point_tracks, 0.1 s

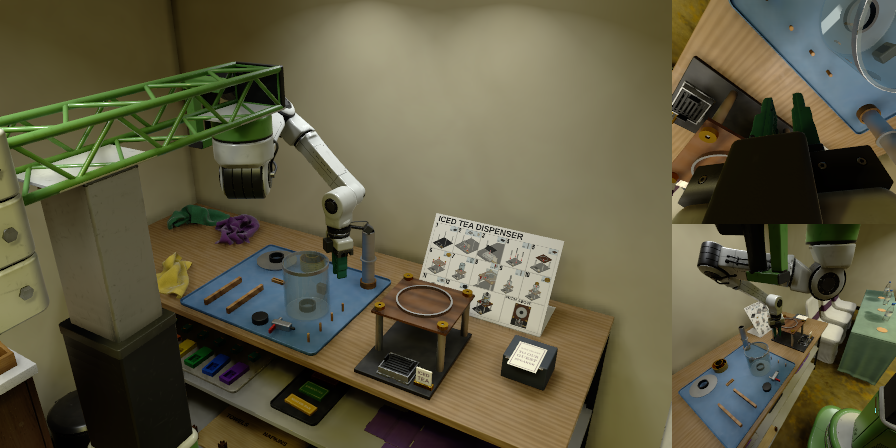R 11 142 1730, 2 91 42, -39 -38 84, 21. Base. Camera 1073, -2 -91 -42
0: (338.1, 234.4, 1.680)
1: (341.5, 273.9, 1.713)
2: (336.1, 267.7, 1.747)
base: (0.000, 0.000, 0.000)

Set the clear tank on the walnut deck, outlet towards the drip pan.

0: (325.9, 228.2, 1.710)
1: (330.2, 267.0, 1.744)
2: (323.6, 261.4, 1.777)
